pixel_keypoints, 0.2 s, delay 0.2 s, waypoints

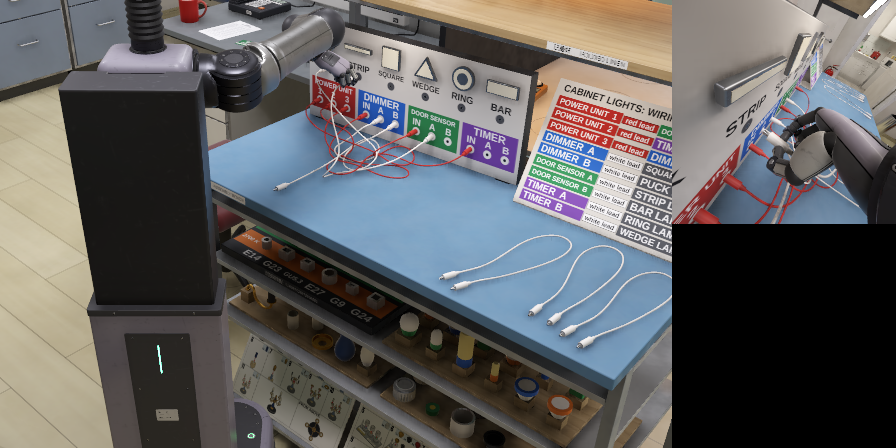R 30 -363 2112, 28 58 76, 78 33 -53, 2, tips 16 28 90, 16 48 91, 5 38 52, -9 36 47. Base. Camera 1796, 1 -85 -52

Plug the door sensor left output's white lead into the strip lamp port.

R504236504510289503515290505t501509496i501492495m500500500r500500500 B500500500
